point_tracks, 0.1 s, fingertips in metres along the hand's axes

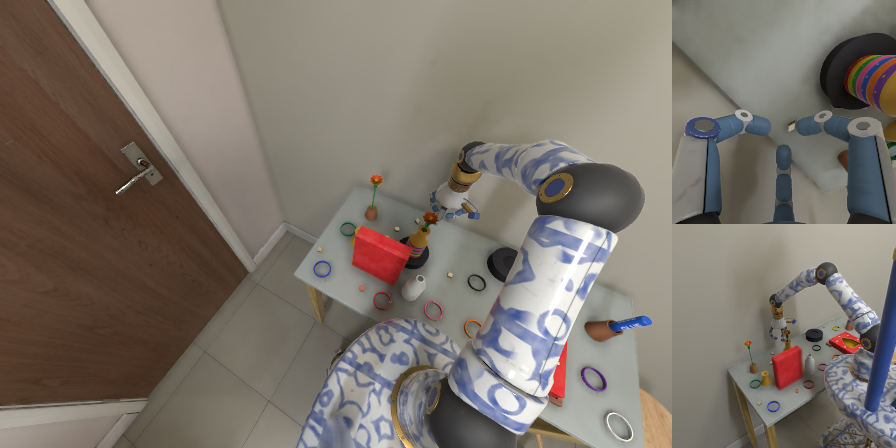R 343 -25 818, 0 56 83, -99 -9 6, 31, tips 0 -24 132, 20 12 132, -20 12 132. Base. Camera 767, 0 -55 -83
0: (452.9, 191.3, 0.718)
1: (446.4, 216.2, 0.816)
2: (430.6, 214.8, 0.819)
3 thumb: (0.000, -0.024, 0.132)
4 index: (0.020, 0.012, 0.132)
5 middle: (-0.020, 0.012, 0.132)
base: (0.000, 0.000, 0.000)

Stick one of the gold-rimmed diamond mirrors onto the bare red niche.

0: (439.1, 191.2, 0.758)
1: (434.4, 214.6, 0.857)
2: (419.5, 213.6, 0.859)
